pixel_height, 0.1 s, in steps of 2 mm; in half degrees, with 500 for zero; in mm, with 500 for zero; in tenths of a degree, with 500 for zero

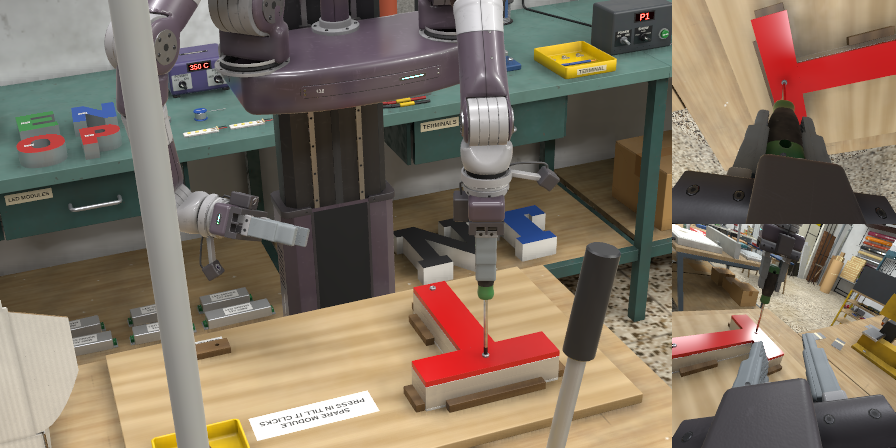R -104 747 1408, 91 7 -42, -33 -50 -80, 38. L 178 765 1322, 0 100 -2, 11 2 99, 32. Base. Camera 1854, -2 46 89, 100 5 0

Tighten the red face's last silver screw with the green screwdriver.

R293235553500500500500 L484266543500498501468
